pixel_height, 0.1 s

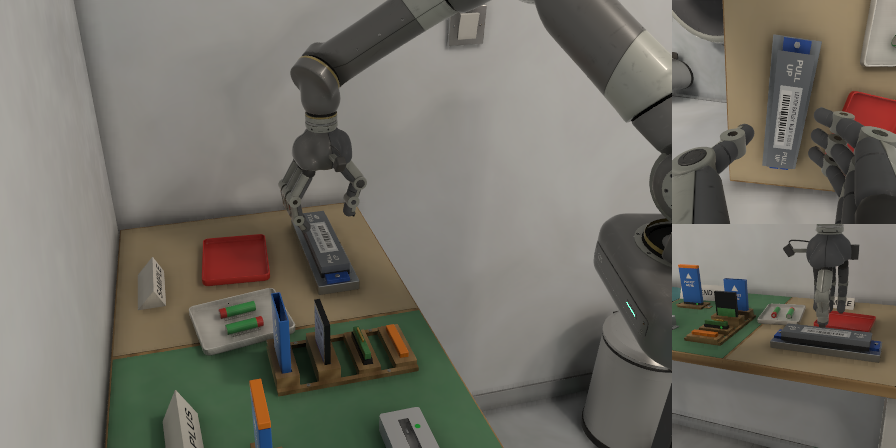R -28 611 1147, 1 100 0, -95 1 -32, 77, tips 0 -53 176, 30 48 178, 0 48 178, -30 48 178. Camera 715, 0 49 87, 100 1 0

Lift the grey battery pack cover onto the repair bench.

R321220081500507501494t500502500i500501500m500501500r500501500
